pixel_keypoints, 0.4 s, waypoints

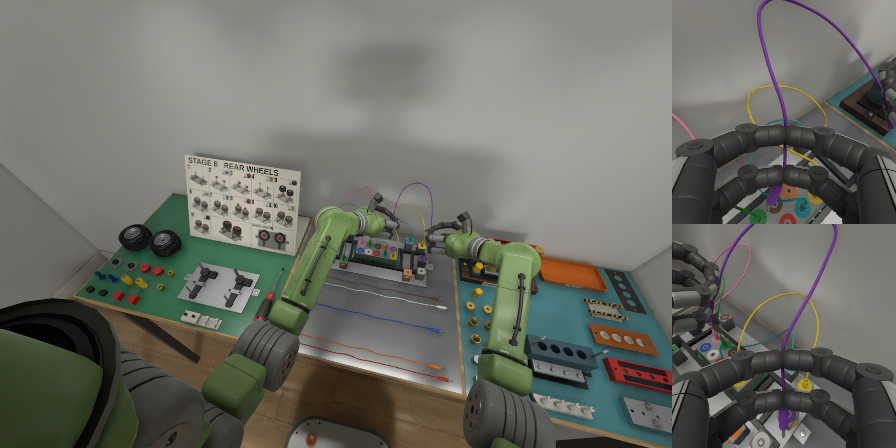R 288 28 788, -39 -21 90, 88 -36 30, 0, tips 18 -7 131, 18 5 131, -18 6 131, -18 -8 131. L 166 -13 819, 69 -5 72, 60 60 -53, 0, tips 18 6 132, 18 -5 132, -18 -6 131, -18 6 132. Base. Camera 1636, 0 -67 -75

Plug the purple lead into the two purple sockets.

R625532569592513558597511557t500504497i500494496m500493496r500507496 L548515560570511554566506553t500488491i500517488m500517488r500482488 B500500500
